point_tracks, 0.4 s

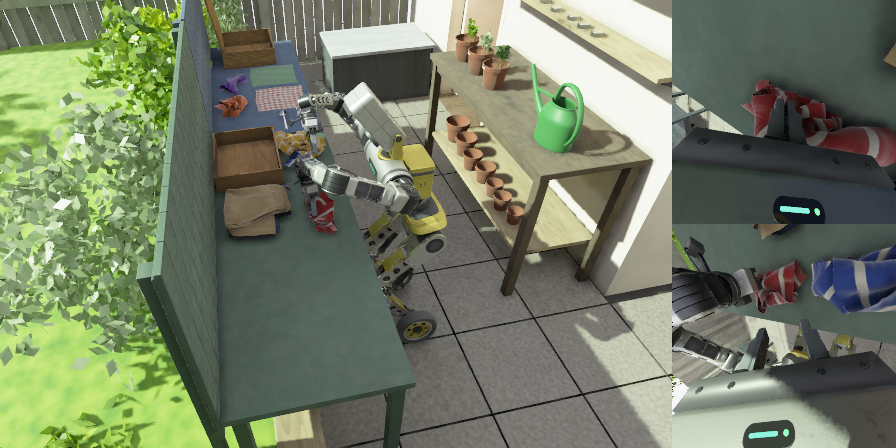R -91 -312 2033, 16 99 0, -13 2 99, 45. L -89 -47 1948, 17 94 29, -28 -23 93, 3. Base. Camera 2112, -3 -75 -66
0: (309.0, 121.5, 2.033)
1: (314.2, 148.1, 2.001)
2: (312.8, 150.8, 2.065)
10: (307.6, 182.9, 1.914)
11: (312.5, 210.9, 1.959)
12: (313.8, 212.1, 1.937)
base: (0.000, 0.000, 0.000)

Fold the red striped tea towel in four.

0: (309.0, 121.5, 2.033)
1: (314.2, 148.1, 2.001)
2: (312.8, 150.7, 2.065)
10: (309.3, 179.3, 1.871)
11: (312.6, 206.3, 1.933)
12: (314.7, 208.3, 1.912)
